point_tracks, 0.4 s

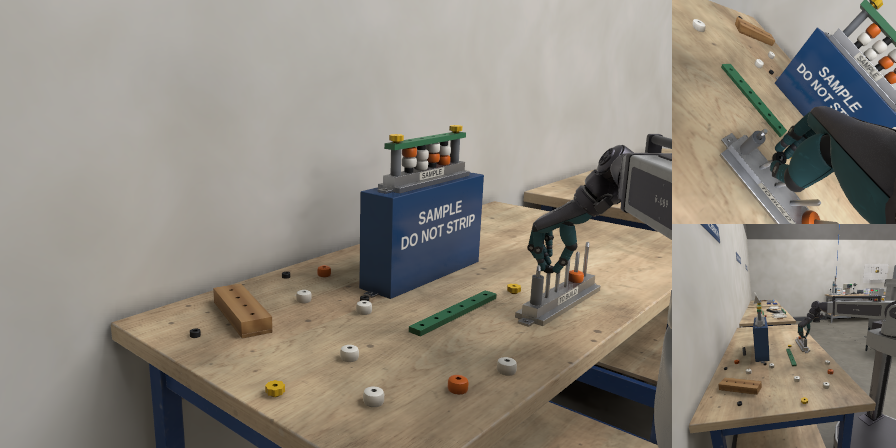R 420 81 1287, 0 96 27, -87 -13 47, 12, tips 16 33 122, 21 60 122, 4 60 123, -12 56 120, -28 57 107. Base. Camera 526, 0 -96 -27
0: (553.6, 204.9, 1.254)
1: (556.6, 265.3, 1.279)
2: (539.7, 262.7, 1.294)
3: (0.016, 0.033, 0.122)
4: (0.021, 0.060, 0.122)
5: (0.004, 0.060, 0.123)
6: (-0.012, 0.056, 0.120)
7: (-0.028, 0.057, 0.107)
base: (0.000, 0.000, 0.000)

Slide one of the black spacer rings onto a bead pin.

0: (551.7, 225.2, 1.266)
1: (551.5, 284.2, 1.293)
2: (541.0, 282.4, 1.303)
3: (0.017, 0.042, 0.119)
4: (0.020, 0.054, 0.120)
5: (0.004, 0.056, 0.121)
7: (-0.027, 0.057, 0.108)
